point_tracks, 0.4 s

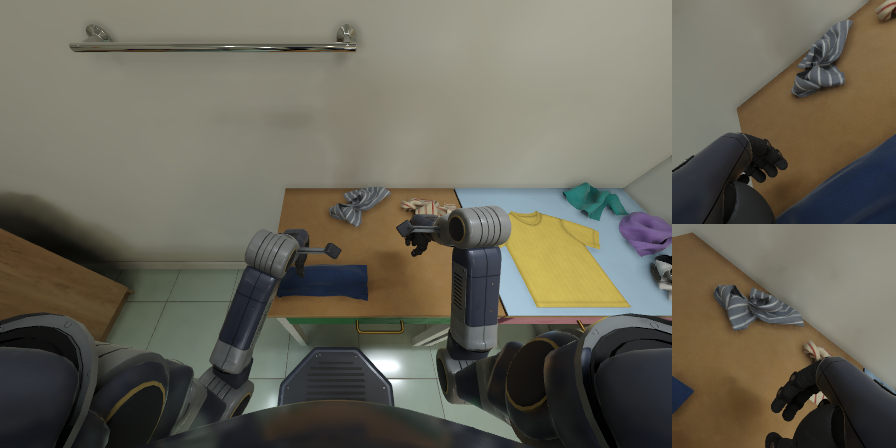R 203 60 589, -3 67 74, -1 -74 67, 18, tips 15 30 124, 24 63 125, 6 63 126, -10 41 66, -21 39 60. L -89 95 609, 2 64 77, 0 77 -64, 72, tips 15 -3 124, 21 -90 125, 4 -90 125, -12 -91 121, -27 -92 108. Base. Head 0 54. Camera 1447, 0 -58 -81
0: (427.7, 213.7, 0.500)
1: (414.0, 251.9, 0.576)
2: (410.5, 240.1, 0.602)
3: (0.015, 0.030, 0.124)
4: (0.024, 0.063, 0.125)
5: (0.006, 0.063, 0.126)
6: (-0.010, 0.041, 0.066)
7: (-0.021, 0.039, 0.060)
10: (295.4, 230.7, 0.517)
11: (300.5, 273.3, 0.579)
12: (303.6, 243.9, 0.638)
13: (0.015, -0.003, 0.124)
14: (0.021, -0.090, 0.125)
15: (0.004, -0.090, 0.125)
16: (-0.012, -0.091, 0.121)
17: (-0.027, -0.092, 0.108)
base: (0.000, 0.000, 0.000)
head: (0.002, 0.951)

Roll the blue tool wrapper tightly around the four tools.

0: (441.7, 211.0, 0.504)
1: (426.1, 248.9, 0.581)
2: (422.1, 237.3, 0.607)
7: (-0.021, 0.040, 0.059)
10: (308.9, 240.9, 0.540)
11: (312.3, 278.7, 0.609)
12: (314.0, 249.1, 0.664)
14: (0.021, -0.091, 0.126)
head: (-0.001, 0.951)
